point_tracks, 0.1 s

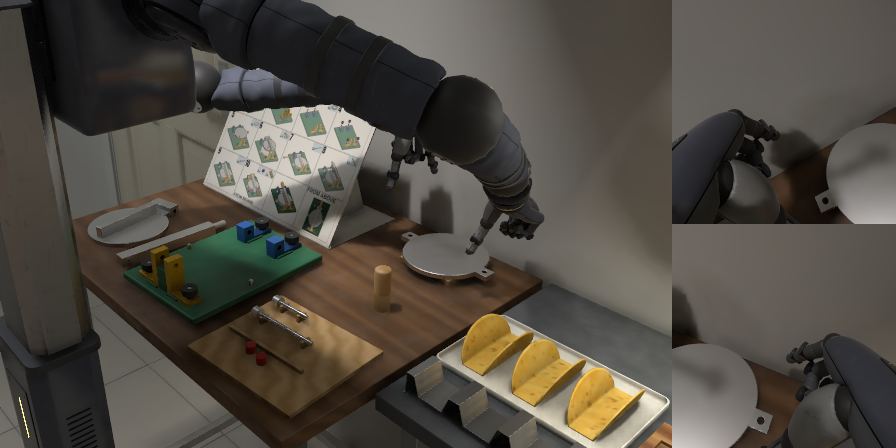R 272 24 1278, -23 72 66, 75 -30 59, 71, tips 15 -11 123, 18 106 124, 6 43 79, -10 41 66, -21 39 59. L 144 -90 1384, 9 93 36, -75 30 -59, 72, tips 15 13 123, 15 -106 124, 6 -44 74, -10 -41 65, -22 -39 60. Base. Camera 699, 0 -89 -46
0: (520.0, 184.4, 1.199)
1: (475.7, 244.9, 1.251)
2: (508.6, 228.8, 1.305)
3: (0.015, -0.011, 0.123)
4: (0.018, 0.106, 0.124)
5: (0.006, 0.043, 0.079)
6: (-0.010, 0.041, 0.066)
7: (-0.021, 0.039, 0.059)
10: (408.9, 112.1, 1.341)
11: (394.8, 181.7, 1.357)
12: (428.8, 168.8, 1.411)
13: (0.015, 0.013, 0.123)
14: (0.015, -0.106, 0.124)
15: (0.006, -0.044, 0.074)
16: (-0.010, -0.041, 0.065)
17: (-0.022, -0.039, 0.060)
base: (0.000, 0.000, 0.000)

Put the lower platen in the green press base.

0: (520.0, 184.4, 1.199)
1: (475.6, 245.0, 1.251)
2: (508.7, 228.8, 1.305)
3: (0.015, -0.012, 0.123)
4: (0.015, 0.106, 0.124)
5: (0.006, 0.043, 0.075)
6: (-0.010, 0.041, 0.065)
10: (408.9, 112.1, 1.341)
11: (394.8, 181.6, 1.357)
12: (428.7, 168.8, 1.411)
14: (0.015, -0.105, 0.123)
16: (-0.010, -0.041, 0.066)
17: (-0.021, -0.039, 0.060)
